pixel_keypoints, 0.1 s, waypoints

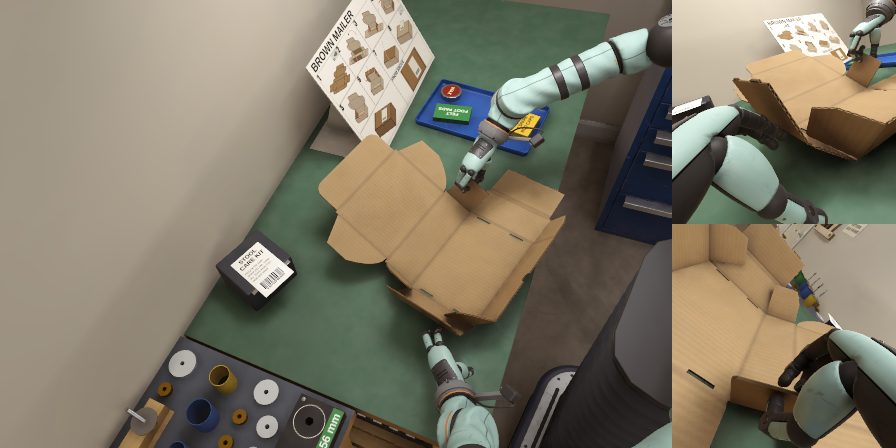R 286 -75 1165, -4 70 72, -77 44 -47, 5, tips 15 25 91, 15 49 92, 6 37 62. L 210 229 973, 40 1 92, 62 73 -28, 72, tips 12 3 104, 18 -82 106, 3 -82 105. Base. Camera 996, -13 -58 -81

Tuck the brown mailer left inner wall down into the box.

R644380501633444499628449502t500499500i501495500m500500500 L602707500634713501601655500t500500500i500500499m500500500 B500500500
